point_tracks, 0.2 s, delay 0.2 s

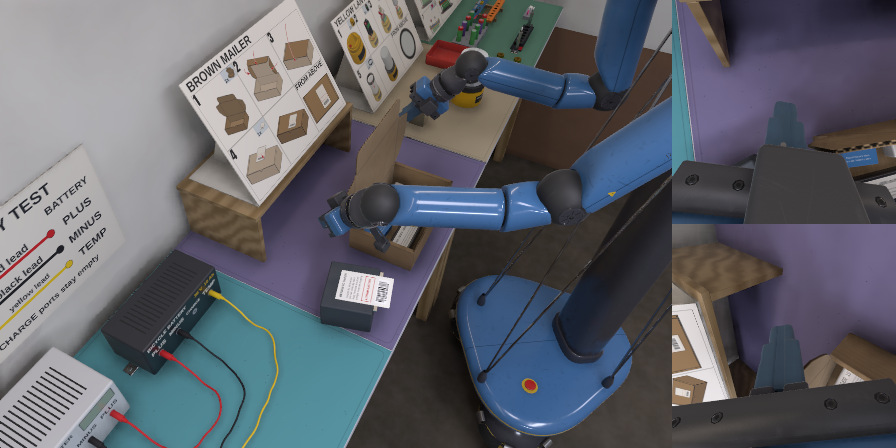R 168 -272 1387, -67 43 61, 73 52 44, 0. L -22 -7 1160, -46 13 88, 73 -51 45, 0. Base. Camera 1012, 1 -66 -75
0: (435.6, 91.6, 1.314)
1: (396.9, 115.9, 1.383)
2: (402.1, 120.5, 1.392)
10: (351.7, 211.8, 1.054)
11: (328.4, 217.5, 1.165)
12: (321.5, 222.1, 1.156)
base: (0.000, 0.000, 0.000)

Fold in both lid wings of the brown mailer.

0: (435.3, 93.1, 1.309)
1: (396.4, 117.4, 1.378)
2: (401.7, 122.1, 1.386)
10: (354.5, 209.1, 1.058)
11: (331.1, 215.0, 1.169)
12: (324.2, 219.6, 1.159)
